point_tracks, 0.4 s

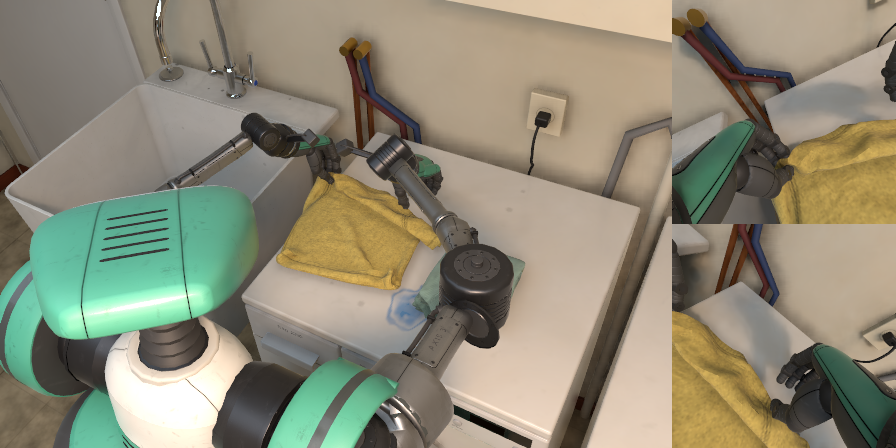R 148 -52 1331, 10 69 72, 49 -66 57, 22, tips 15 30 123, 21 66 125, 4 68 125, -12 68 121, -27 70 110. L -11 -98 1428, 35 75 57, -51 66 -55, 0, tips 16 -44 122, 22 -57 125, 4 -54 124, -12 -51 122, -28 -54 109. Base. Camera 1831, -9 -69 -71
0: (407.7, 150.8, 1.245)
1: (404.2, 203.7, 1.319)
2: (413.2, 190.1, 1.343)
3: (0.015, 0.030, 0.123)
4: (0.021, 0.066, 0.125)
5: (0.004, 0.068, 0.125)
6: (-0.012, 0.068, 0.121)
7: (-0.027, 0.070, 0.110)
10: (309.0, 131.1, 1.360)
11: (327.2, 180.2, 1.422)
12: (332.1, 174.4, 1.433)
13: (0.016, -0.044, 0.122)
14: (0.022, -0.057, 0.125)
15: (0.004, -0.054, 0.124)
16: (-0.012, -0.051, 0.122)
17: (-0.028, -0.054, 0.109)
base: (0.000, 0.000, 0.000)

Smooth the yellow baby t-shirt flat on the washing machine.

0: (405.7, 152.8, 1.257)
1: (403.0, 204.4, 1.332)
2: (410.5, 192.3, 1.354)
3: (0.015, 0.027, 0.125)
5: (0.004, 0.066, 0.125)
6: (-0.012, 0.067, 0.121)
7: (-0.027, 0.069, 0.110)
10: (304.2, 130.7, 1.368)
11: (326.2, 179.8, 1.423)
12: (331.2, 174.1, 1.433)
13: (0.019, -0.069, 0.108)
14: (0.020, -0.040, 0.118)
15: (0.004, -0.049, 0.121)
16: (-0.013, -0.052, 0.122)
